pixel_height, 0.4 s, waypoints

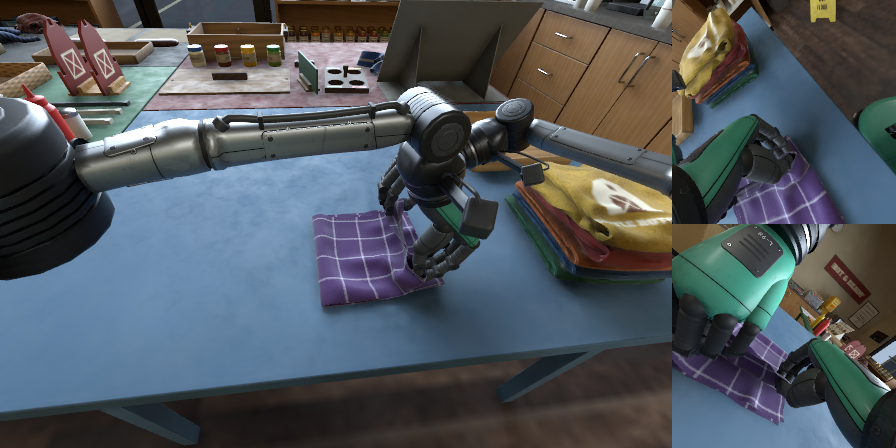R 115 338 377, -38 92 -5, -92 -38 -13, 0, tips 16 43 122, 21 57 125, 4 56 125, -13 51 122, -28 53 110. L 135 339 245, -29 95 -6, -95 -30 -13, 0, tips 16 -43 122, 21 -58 125, 4 -56 124, -12 -53 122, -28 -54 109. Base. Head -6 30. Camera 376, 2 71 70, 100 -3 0

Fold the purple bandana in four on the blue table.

R402208035501500491518t499488502i500506500m500507500r500511500l500510499 L430268036502500493519t499513502i500495500m500493501r500491500l500490500 B500500500
